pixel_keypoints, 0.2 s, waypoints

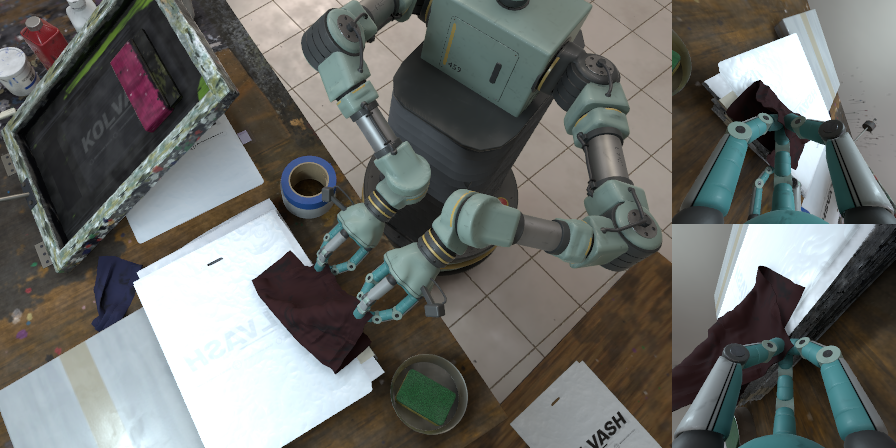R -26 81 1019, -67 69 27, 42 5 91, 0, tips 0 -7 145, 5 5 146, -6 6 146. L 45 145 868, -68 65 33, -47 -4 -88, 0, tips 0 8 145, 5 -5 146, -5 -6 146. Camera 1029, 0 -40 -91

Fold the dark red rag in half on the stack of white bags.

R524494492480557492485557492t500510494i486489490m515489489 L577563498t500490494i486510490m514510490
